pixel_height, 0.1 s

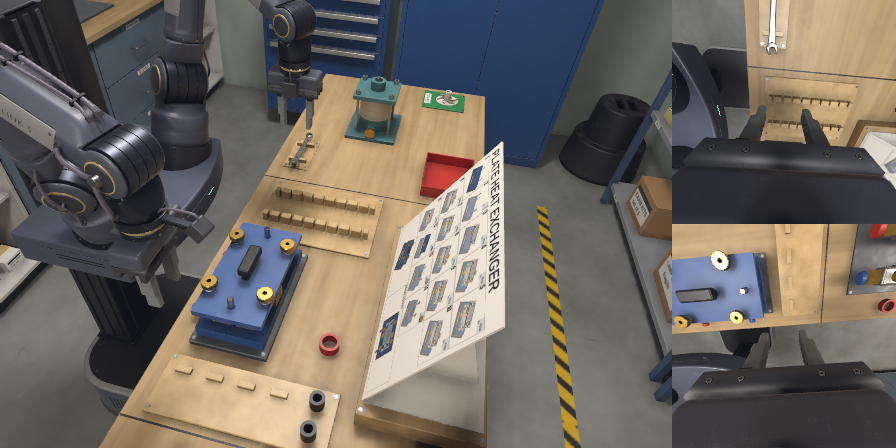R -234 545 450, 0 100 0, -23 0 -97, 42. L -69 553 953, 0 100 0, 97 0 -24, 50. Base. Camera 756, 3 67 74, 100 -4 0

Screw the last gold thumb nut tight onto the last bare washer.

done
